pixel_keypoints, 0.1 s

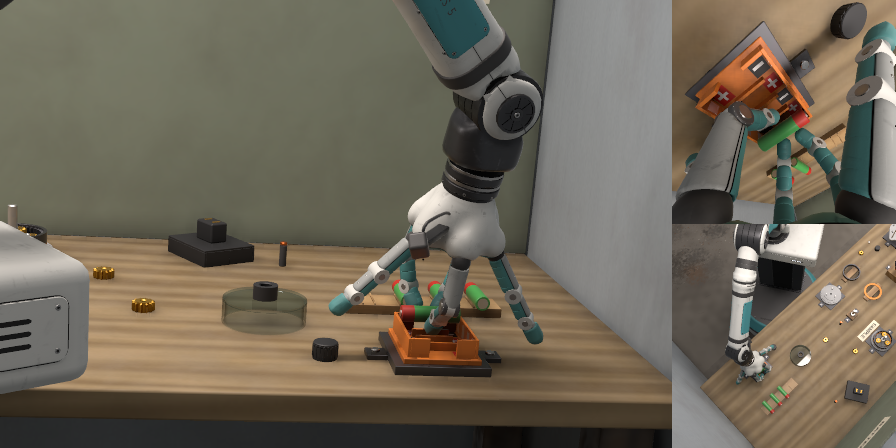R 103 94 1150, -22 86 45, -8 -48 88, 28, tips 0 -22 146, 108 -35 134, 13 18 147, -12 17 147, -108 -35 134. Base. Camera 372, 7 -97 -21

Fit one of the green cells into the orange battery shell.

R623477498596636501590606496t500504500i505498496m497496500r503496500l496499495 B500500500
